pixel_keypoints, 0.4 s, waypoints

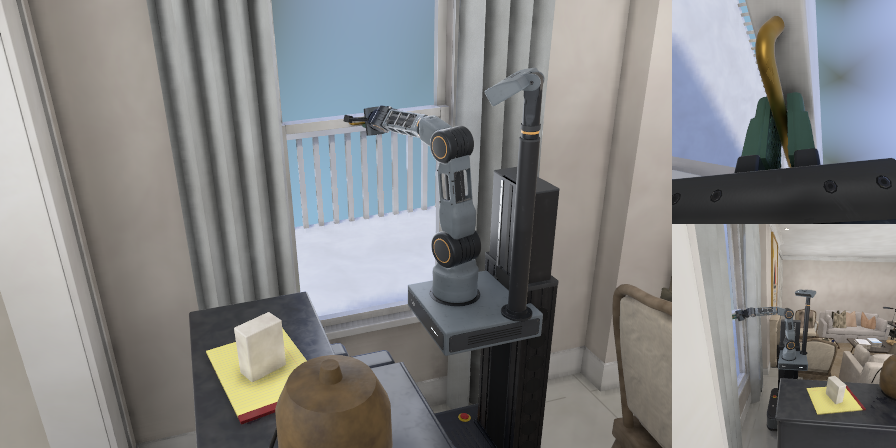R 116 -370 2156, -24 -11 97, -13 -98 -14, 10. Camera 891, -5 -92 -40

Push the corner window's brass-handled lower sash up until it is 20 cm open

R540293476529293475529285474
